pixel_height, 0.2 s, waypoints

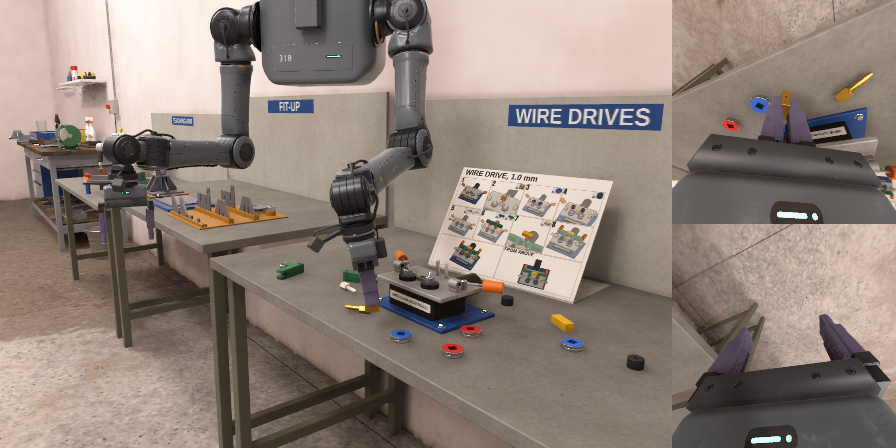R -508 305 1304, 0 100 -4, -92 -2 -40, 94. L 67 372 1033, 19 98 -3, -3 4 100, 11. Base. Camera 442, 0 21 98, 100 1 0

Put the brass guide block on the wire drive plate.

R127235137 L381282095493523504489 B500500500
